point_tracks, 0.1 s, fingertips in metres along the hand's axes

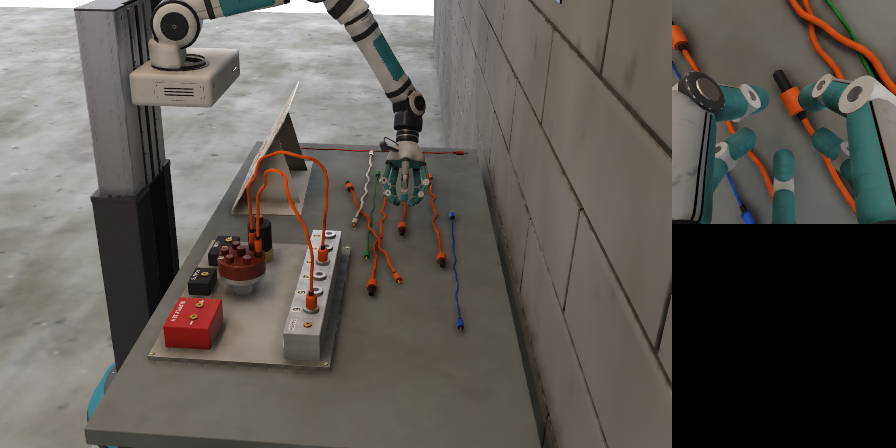R 177 -66 1931, -7 99 -15, 9 16 98, 46, tips 0 -31 146, 29 -9 147, 18 25 146, -18 25 147, -30 -9 146. Base. Camera 832, 0 -91 -42
0: (405.5, 152.9, 1.949)
1: (403.1, 195.2, 1.898)
2: (403.2, 200.1, 1.963)
3 thumb: (0.000, -0.031, 0.146)
4 index: (0.029, -0.009, 0.147)
5 middle: (0.018, 0.025, 0.146)
6 ring: (-0.018, 0.025, 0.147)
7 little: (-0.030, -0.009, 0.146)
base: (0.000, 0.000, 0.000)

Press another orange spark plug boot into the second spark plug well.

0: (405.5, 152.9, 1.949)
1: (403.0, 195.2, 1.899)
2: (403.1, 200.1, 1.963)
3 thumb: (0.000, -0.030, 0.146)
6 ring: (-0.018, 0.026, 0.147)
7 little: (-0.029, -0.009, 0.147)
